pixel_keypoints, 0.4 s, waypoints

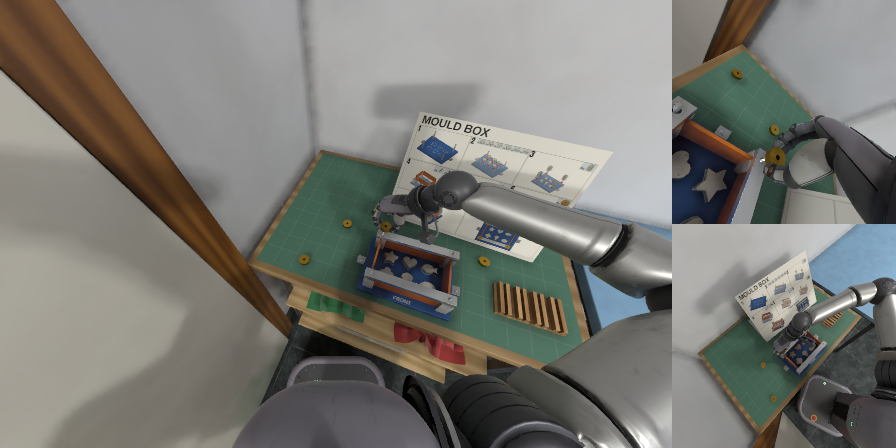R 126 5 569, 0 58 81, -82 -47 33, 20, tips 13 22 104, 20 53 105, 5 55 105, -9 36 47. Base. Head 0 54. Camera 1352, 0 -58 -81

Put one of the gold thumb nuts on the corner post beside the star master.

R558454507552506508543499501t502512497i499494498m500495498r500499501 B500500500
